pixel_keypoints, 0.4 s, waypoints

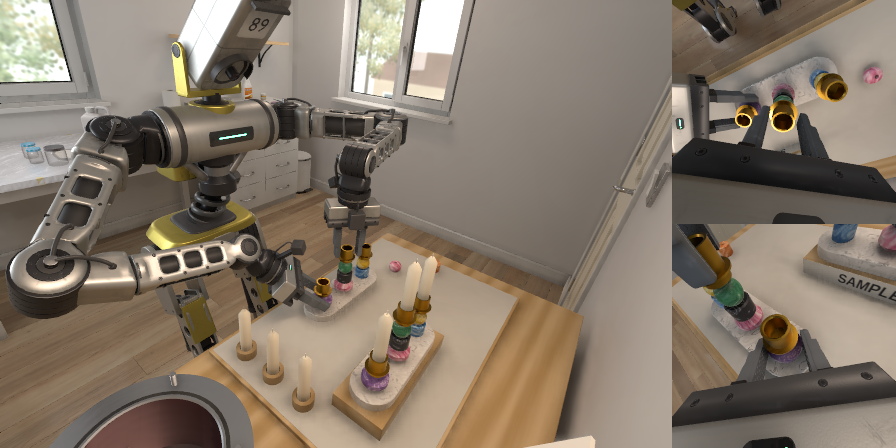R -32 163 761, 73 52 43, 17 47 -86, 45. L 27 59 772, -7 88 47, 97 -5 24, 39. Base. Camera 1372, 7 -88 -47

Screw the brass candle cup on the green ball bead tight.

R441571500483597495487620506 L516466500516528521505547478
